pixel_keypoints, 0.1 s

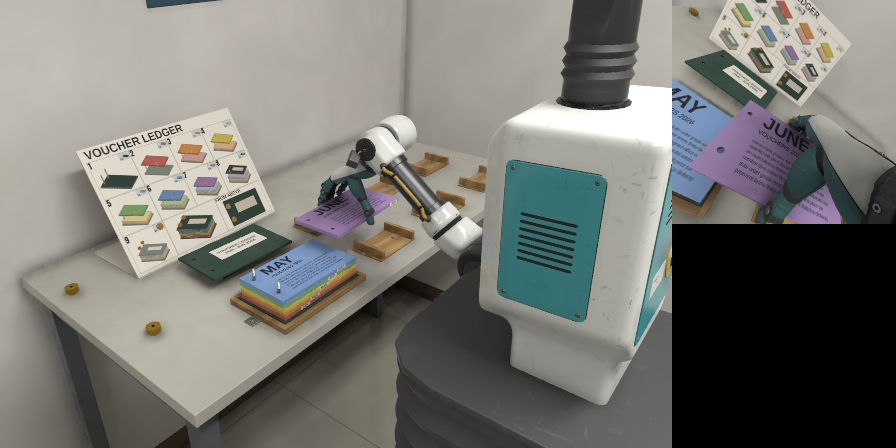R 21 -25 1234, -2 89 45, -76 -30 58, 96, tips 15 -21 118, 21 115 119, 5 114 121, -12 114 117, -28 104 103. Base. Camera 651, -2 -89 -45

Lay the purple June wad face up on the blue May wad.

R510405500t498521506i499479507m501489502r500494502l500500499 B500500500
